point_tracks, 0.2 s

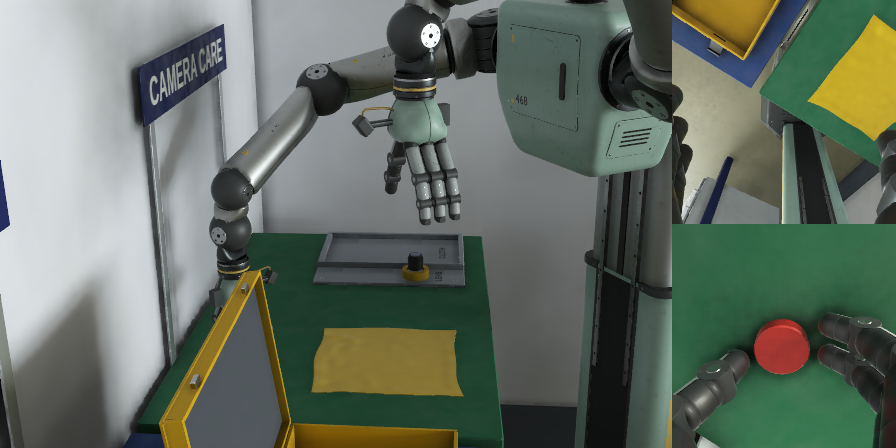R -182 231 1726, 4 95 32, 73 19 -65, 47, tips 0 -33 145, 23 32 146, 0 31 147, -23 102 129. L 113 -39 1313, 3 95 32, -40 -29 87, 126, tips 0 76 145, 23 -74 147, 0 -74 147, -23 -74 147. Base. Camera 792, -2 -95 -32
0: (234.3, 286.4, 1.688)
1: (227.6, 340.1, 1.748)
2: (251.1, 349.8, 1.704)
3: (0.000, -0.033, 0.145)
4: (0.023, 0.032, 0.146)
5: (0.000, 0.031, 0.147)
6: (-0.023, 0.102, 0.129)
10: (413.6, 114.2, 1.274)
11: (390.7, 183.4, 1.376)
12: (438.6, 210.0, 1.249)
13: (0.000, 0.076, 0.145)
14: (0.023, -0.074, 0.147)
15: (0.000, -0.074, 0.147)
16: (-0.023, -0.074, 0.147)
base: (0.000, 0.000, 0.000)

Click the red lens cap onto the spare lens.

0: (234.8, 287.1, 1.688)
1: (227.6, 340.6, 1.749)
2: (251.7, 350.6, 1.704)
3: (0.000, -0.034, 0.145)
4: (0.023, 0.032, 0.147)
5: (0.000, 0.032, 0.147)
10: (413.8, 113.9, 1.274)
11: (390.9, 183.2, 1.376)
12: (438.8, 209.7, 1.249)
